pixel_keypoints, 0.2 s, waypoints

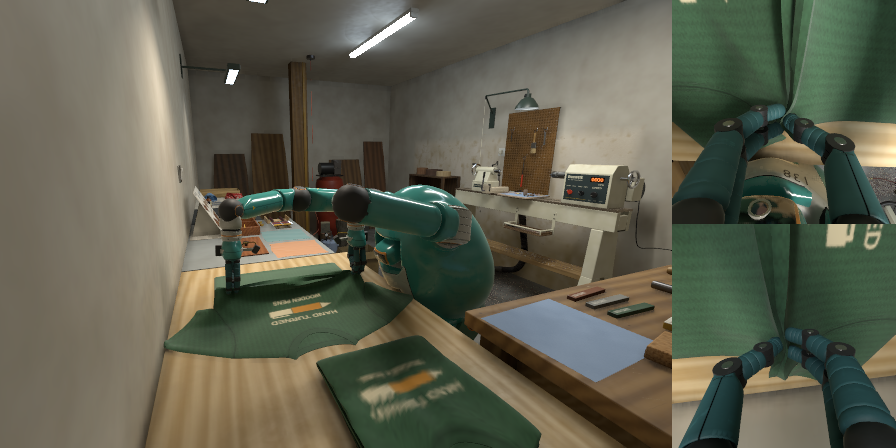R -314 194 976, -1 100 10, 37 10 -92, 0, tips 0 -9 146, 12 9 146, -12 9 147. L 67 158 1116, 0 98 22, -37 -21 91, 0, tips 0 8 145, 12 -7 146, -12 -7 146. Base. Camera 474, 0 -98 -21

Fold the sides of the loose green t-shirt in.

R397523492396583478396584486t500526485i500481490m500479490 L521507485519556485521559485t500476486i500518490m500519490
